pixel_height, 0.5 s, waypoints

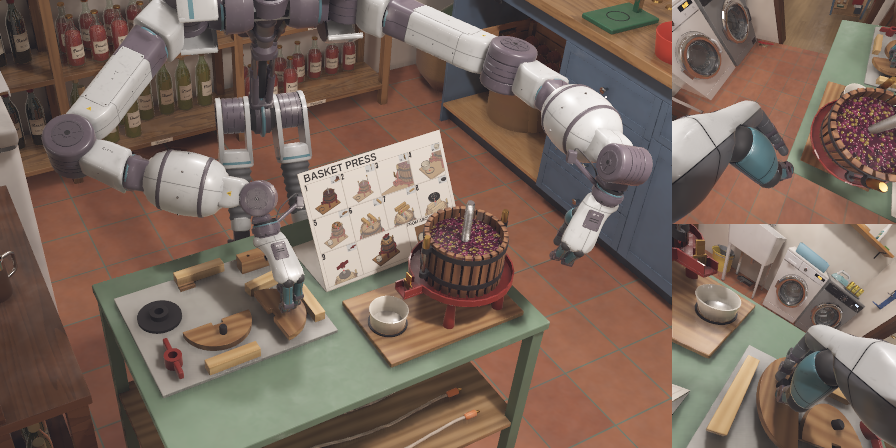R -73 1377 1447, 0 100 0, 41 0 -91, 6, tips 20 40 153, 31 68 155, 6 66 153. L 525 1202 1451, -15 85 50, 28 -45 85, 3, tips 21 -41 153, 24 -76 155, 9 -54 93. Base. Camera 1449, 2 62 78, 100 -3 0

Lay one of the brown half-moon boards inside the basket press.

R315257191493464495494t503518494i498486494m500497498 L557246246500500500501t500500500i500500500m500499499 B500500500
